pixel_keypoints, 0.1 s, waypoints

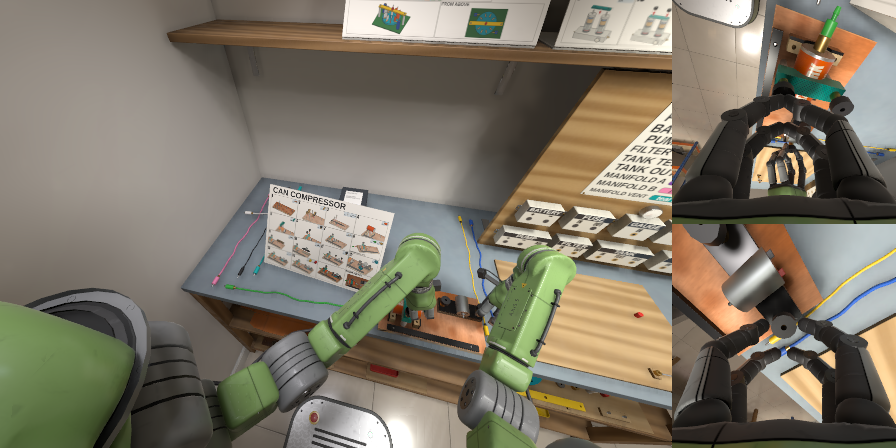R 451 261 690, 0 67 74, 74 -50 45, 31, tips 18 -23 147, 18 24 147, -18 11 143, -18 -11 143. L 222 224 627, 26 64 72, 0 -75 66, 0, tips 18 4 145, 18 -5 146, -18 -5 146, -18 5 146. Base. Camera 758, 0 -67 -74

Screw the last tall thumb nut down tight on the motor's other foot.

R673595514653638499647609523t500499499i500500499m500512504r500489503 L579597515578621512580632512t500483492i500527486m500524486r500476486 B500500500
